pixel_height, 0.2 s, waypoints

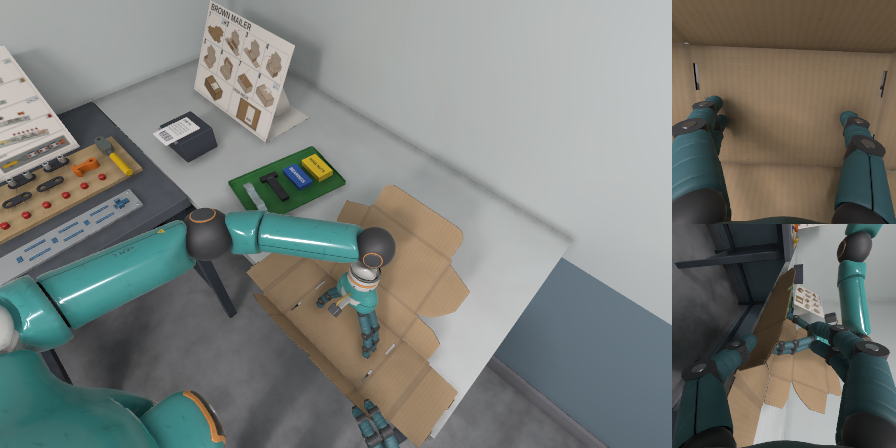R 63 692 101, -46 16 87, -7 -99 15, 60, tips 0 -39 146, 12 38 147, -12 38 146. L 33 740 291, -19 96 -21, -71 2 71, 126, tips 0 74 146, 12 -74 147, -12 -73 147. Base. Camera 759, 2 80 61, 100 -2 0

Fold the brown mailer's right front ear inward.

R364416070486482491499t500499500i500500500m500500500 L336317026517499485496t500497500i500501500m500511503 B500500500
